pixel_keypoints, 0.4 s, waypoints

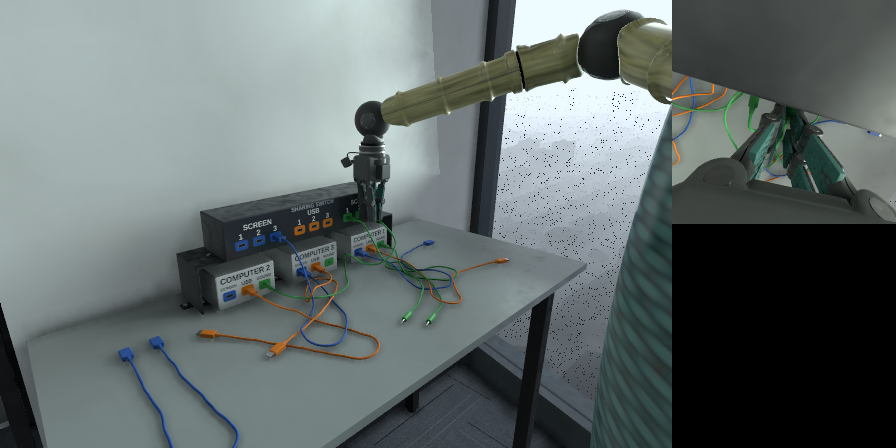R 88 -28 1034, 1 95 30, 76 -20 62, 9. Camera 430, -2 -95 -30

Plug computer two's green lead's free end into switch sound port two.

R530411512526482515532480509
